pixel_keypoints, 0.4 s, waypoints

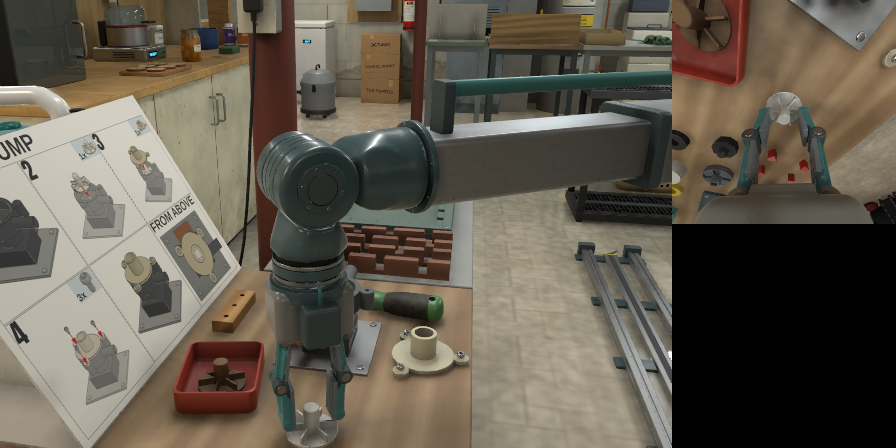R -24 175 606, 0 94 35, 95 -11 29, 36. Base. Camera 407, 0 -94 -35

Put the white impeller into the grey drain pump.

R472603500465772509485766492 B500500500
